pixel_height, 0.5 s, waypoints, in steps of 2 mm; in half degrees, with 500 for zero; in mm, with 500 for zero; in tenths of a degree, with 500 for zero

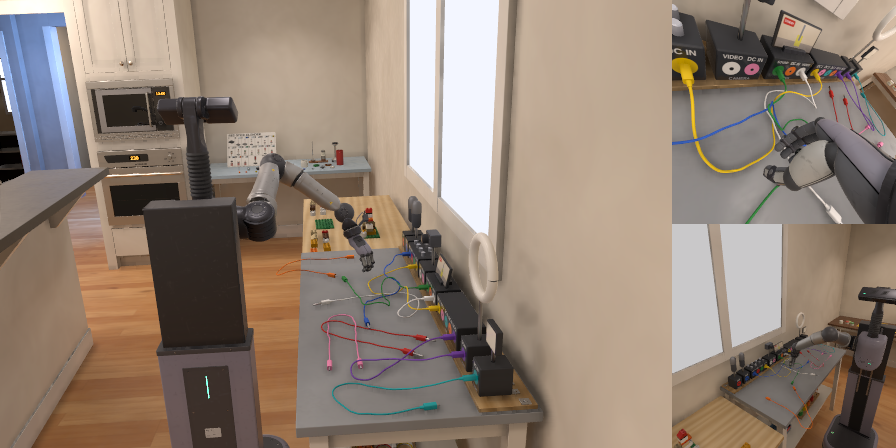R 80 692 1759, 6 96 27, 51 20 -84, 21, tips 12 22 105, 17 56 105, 3 56 106, -11 56 102. Base. Camera 1582, -1 29 96, 100 4 0

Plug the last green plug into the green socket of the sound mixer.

R356264441493433493501t500500500i500500500m500500500r500500500
